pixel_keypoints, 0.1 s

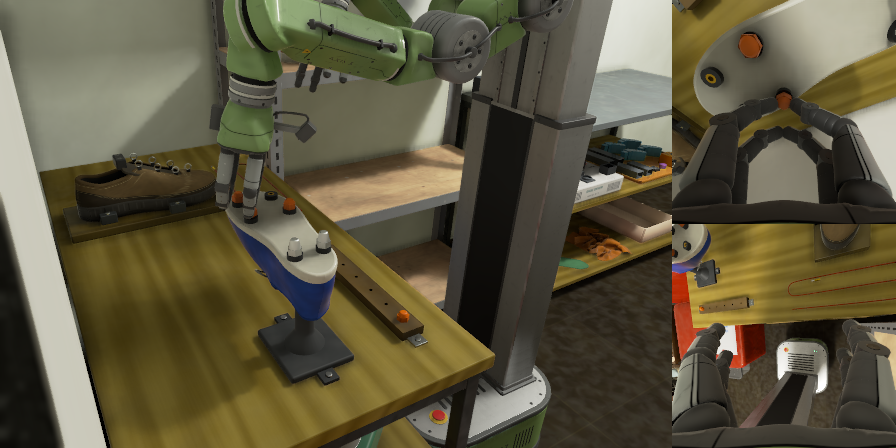R -34 -307 1158, -19 98 0, -45 -9 89, 126, tips 18 -74 147, 18 74 147, -18 74 147, -18 -74 147. L -140 -30 777, -20 87 45, 1 46 -89, 11, tips 18 13 146, 18 -14 146, -18 -7 143, -18 6 143. Base. Camera 538, 2 -88 -47

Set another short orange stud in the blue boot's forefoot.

R494201500498276500469290500 L411349497399468517407460501t500492497i499511496m500503499r500497499 B500500500
